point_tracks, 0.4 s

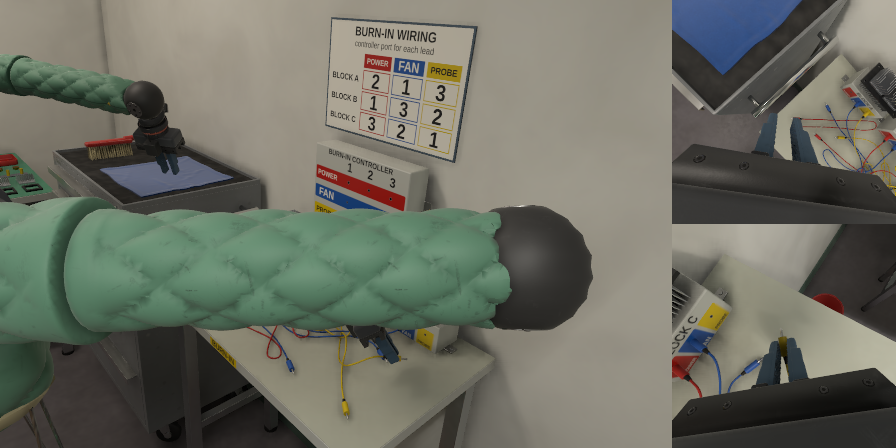R 114 264 975, 50 81 30, -6 38 -92, 11. L -440 -147 1271, 3 68 73, 97 14 -18, 20. Base. Camera 1476, 6 -92 -39
0: (362.4, 308.1, 0.939)
1: (390.9, 348.2, 0.989)
2: (391.5, 357.7, 0.960)
10: (155.1, 130.3, 1.183)
11: (175.9, 168.5, 1.267)
12: (162.2, 166.6, 1.275)
base: (0.000, 0.000, 0.000)

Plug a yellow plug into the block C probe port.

0: (374.2, 307.3, 0.948)
1: (396.1, 339.9, 1.019)
2: (400.7, 345.5, 1.003)
10: (155.0, 130.3, 1.183)
11: (175.9, 168.4, 1.267)
12: (162.2, 166.6, 1.274)
